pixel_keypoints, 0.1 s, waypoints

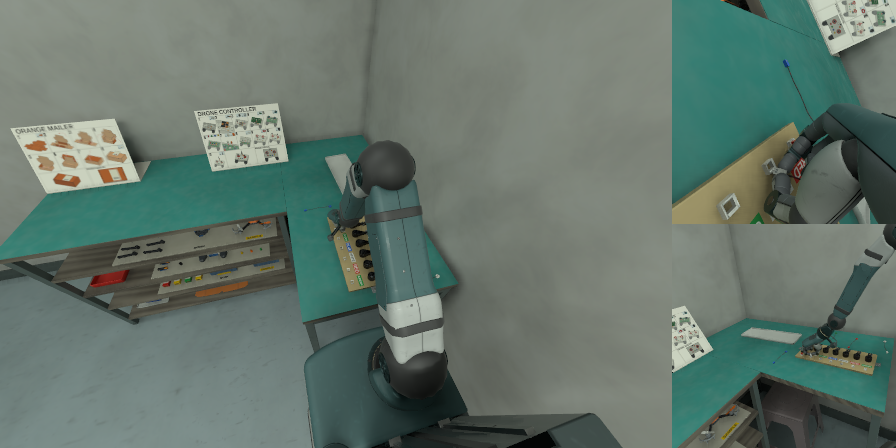R 13 15 963, 21 52 83, -52 -66 54, 0, tips 17 37 106, 19 54 108, 6 45 63. Base. Head -14 49. Camera 747, 0 -66 -75

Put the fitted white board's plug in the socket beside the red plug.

R496480499502506499500502499t501505498i501494497m500500500 B500500501 E498500
